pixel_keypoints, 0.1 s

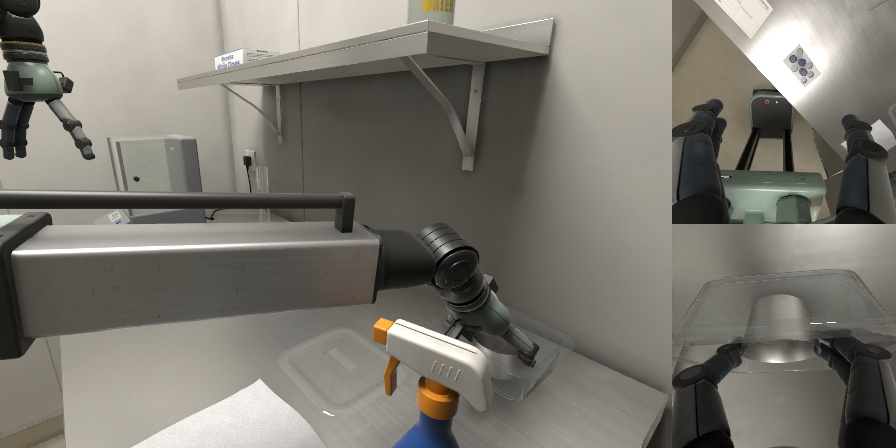R 253 186 563, 52 61 60, -59 -25 77, 73, tips 0 -49 145, 12 40 147, -12 42 147. L -521 -133 649, 0 95 31, 99 4 -12, 126, tips 0 75 145, 12 -74 147, -12 -74 147. Camera 397, 0 -95 -31

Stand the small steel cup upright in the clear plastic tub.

R636620500682693511636656491t500510500i500492499m500491499 L198285500251391500180389500
